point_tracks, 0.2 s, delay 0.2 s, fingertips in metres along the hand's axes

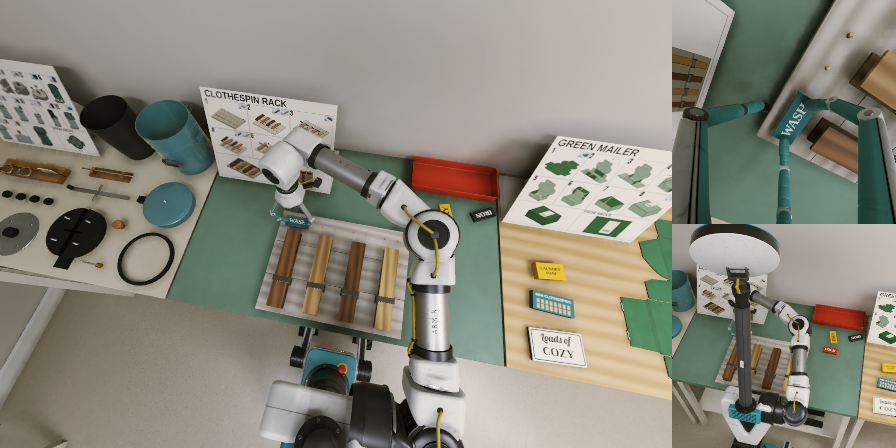R -127 -28 838, 0 36 93, -19 92 -35, 63, tips 0 -38 200, 33 19 198, -33 19 199. Base. Camera 1636, 0 -36 -93
0: (291.3, 198.4, 0.726)
1: (299.9, 203.6, 0.853)
2: (293.9, 226.1, 0.823)
3 thumb: (0.000, -0.038, 0.200)
4 index: (0.033, 0.019, 0.198)
5 middle: (-0.033, 0.019, 0.199)
base: (0.000, 0.000, 0.000)

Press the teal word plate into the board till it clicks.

0: (292.5, 200.6, 0.741)
1: (300.9, 205.3, 0.868)
2: (295.2, 227.2, 0.839)
4 index: (0.032, 0.019, 0.200)
5 middle: (-0.032, 0.018, 0.200)
